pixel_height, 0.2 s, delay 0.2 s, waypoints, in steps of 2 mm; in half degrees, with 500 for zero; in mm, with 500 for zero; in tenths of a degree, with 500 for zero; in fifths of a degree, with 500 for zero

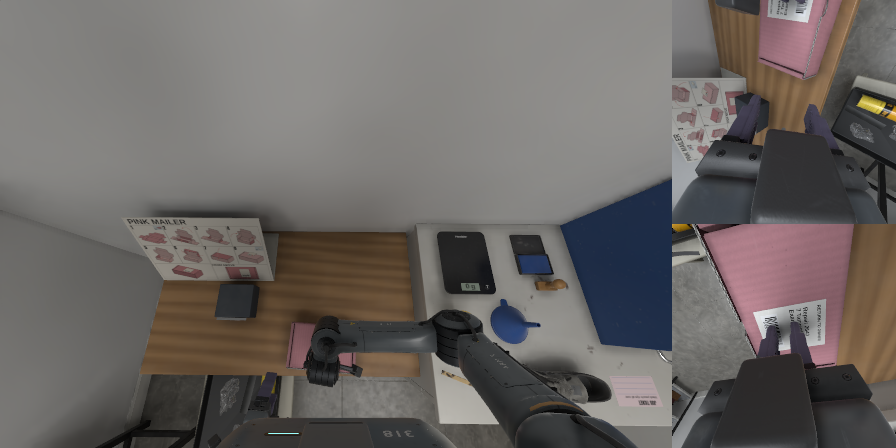R -29 870 -102, 0 100 4, 8 -4 100, 20. L -178 778 -177, 5 79 60, -7 61 -79, 64. Base. Head 0 69. Camera 1748, 0 93 36, 100 0 0

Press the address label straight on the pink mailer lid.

R326352436500501500501 L270387484500500500529 B500500500 E500500
